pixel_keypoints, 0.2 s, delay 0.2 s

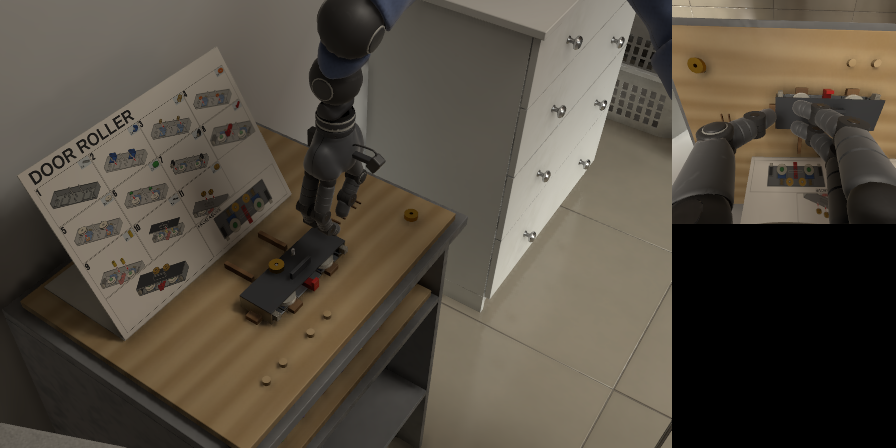R -3 -17 1335, -1 73 69, -61 54 -58, 20, tips 0 -22 176, 15 21 178, -15 21 178. Base. Camera 1023, 0 -72 -69

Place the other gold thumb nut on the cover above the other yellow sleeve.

R532379524530450525530476519t500500500i500500500m500501500 B500500500
